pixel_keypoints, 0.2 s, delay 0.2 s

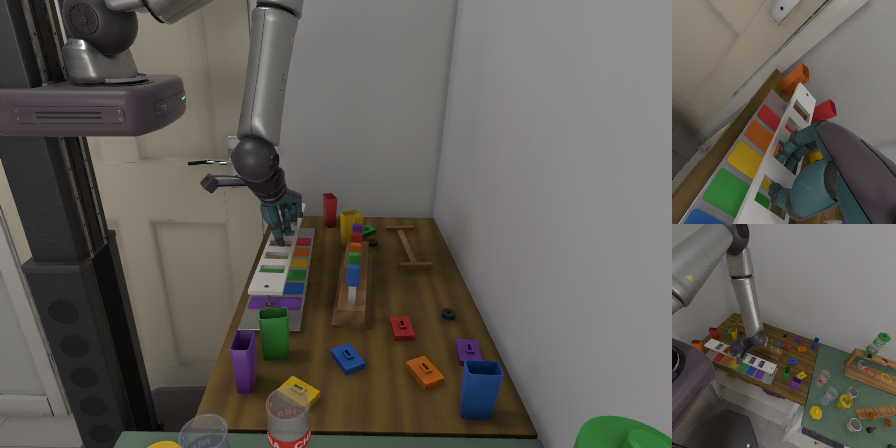R -115 29 911, 16 90 41, 2 -42 91, 20, tips 16 31 123, 23 65 125, 6 65 125, -10 42 56, -22 42 51. Camera 493, 1 -91 -42

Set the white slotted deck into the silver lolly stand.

R433445501445526509447519494t501514496i499493498m500493498r500500500l501500500
